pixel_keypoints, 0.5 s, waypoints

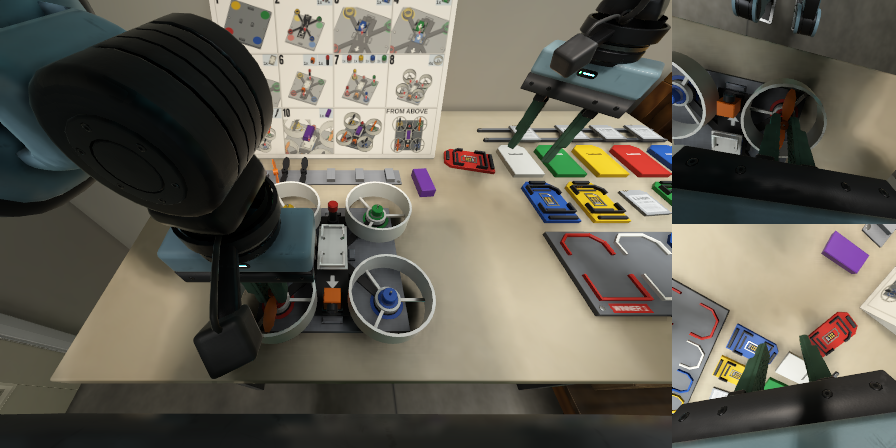R 303 -120 372, -1 62 79, -71 -56 43, 40. L -74 78 281, 0 61 79, -100 0 0, 11. Base. Head 0 52. Camera 318, 0 -62 -79

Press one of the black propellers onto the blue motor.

R763247500 L398495461414593475453593474
